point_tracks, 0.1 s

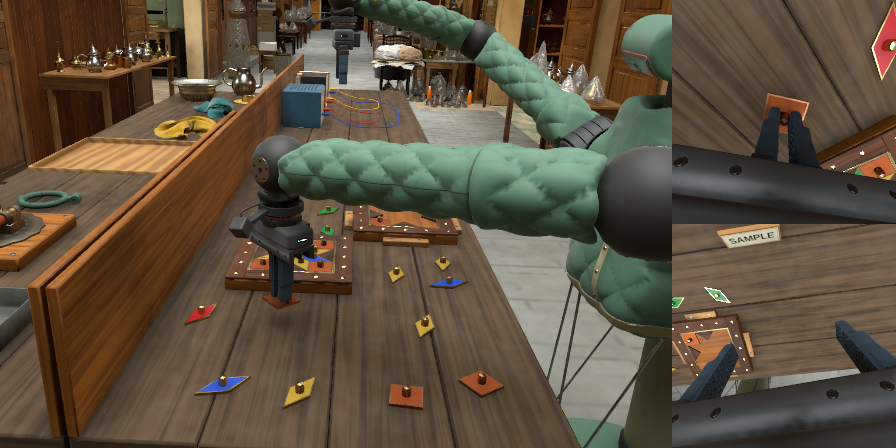R 14 -389 1585, -3 94 35, -6 -35 94, 110. L -88 108 963, -3 94 34, -62 -29 73, 11. Base. Camera 1318, 3 -94 -35
0: (341.9, 28.2, 1.543)
1: (342.2, 78.9, 1.524)
2: (338.6, 73.1, 1.646)
10: (280.2, 219.8, 0.922)
11: (275.0, 286.5, 0.975)
12: (285.8, 293.6, 0.952)
base: (0.000, 0.000, 0.000)

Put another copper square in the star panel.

0: (342.0, 28.2, 1.543)
1: (342.3, 78.9, 1.524)
2: (338.7, 73.1, 1.646)
10: (291.7, 198.5, 0.952)
11: (288.3, 265.4, 1.001)
12: (294.6, 269.7, 0.985)
